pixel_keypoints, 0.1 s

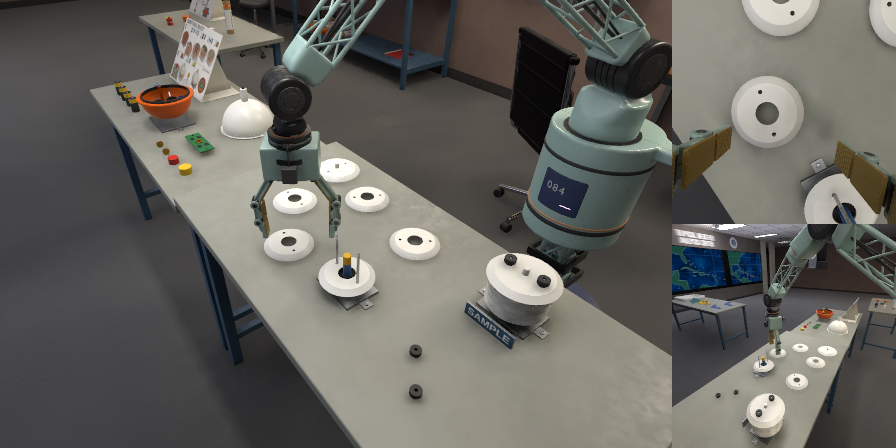R -89 16 1045, 2 79 61, 100 -1 -3, 145. Camera 729, -1 -79 -61

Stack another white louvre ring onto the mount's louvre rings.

R449443528419504524486503529
